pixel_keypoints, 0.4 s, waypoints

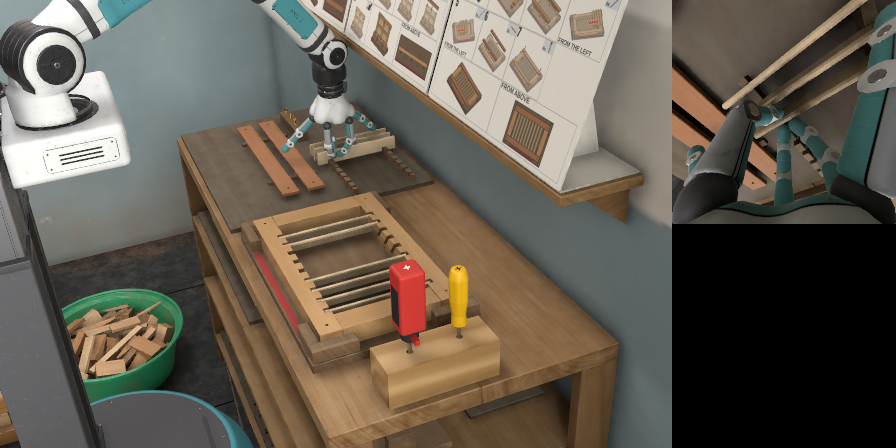R -2 -178 1964, 7 81 58, 35 52 -78, 13, tips 0 -15 146, 113 -37 129, 8 12 146, -8 12 146, -112 -36 130. Base. Camera 882, -8 -86 -50

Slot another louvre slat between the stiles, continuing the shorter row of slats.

R495321499497385497500390503t500507500i500500501m496495500r504495500l501500500 B500501500
